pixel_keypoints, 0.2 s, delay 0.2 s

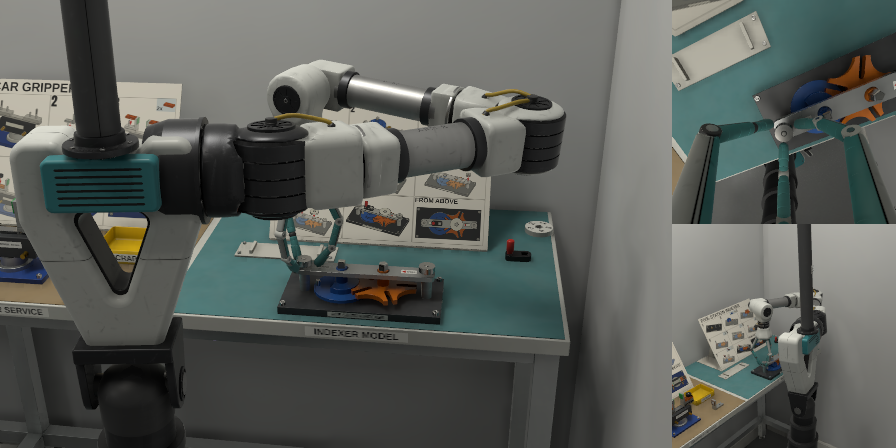R -55 60 1492, 2 90 43, 47 37 -80, 34, tips 0 -24 199, 20 12 200, -21 11 199. Base. Camera 766, -2 -90 -43

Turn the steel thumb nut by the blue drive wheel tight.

R464455500454549491480554509t500502500i498498500m502499500 B500500500
